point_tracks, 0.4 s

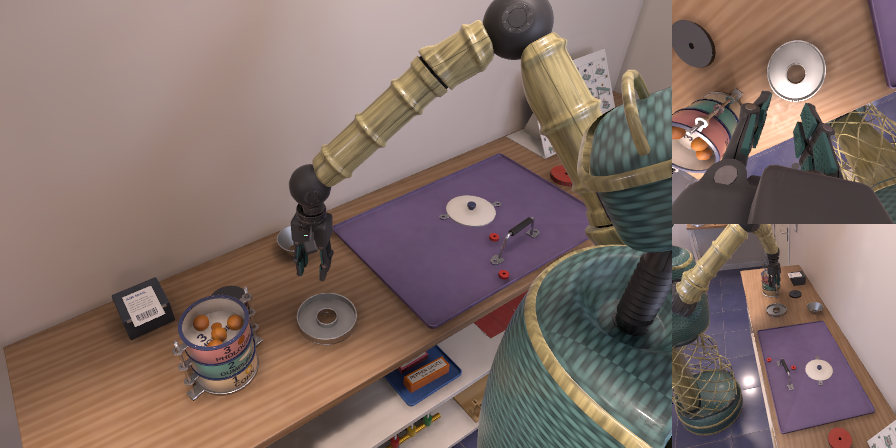R -52 97 1230, 0 76 65, 96 18 -22, 42. Base. Camera 1087, -3 -76 -65
0: (310.9, 225.7, 1.152)
1: (300.0, 262.2, 1.237)
2: (325.3, 267.6, 1.223)
base: (0.000, 0.000, 0.000)

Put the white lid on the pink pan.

0: (348.9, 210.4, 1.228)
1: (336.4, 246.7, 1.311)
2: (361.1, 250.1, 1.300)
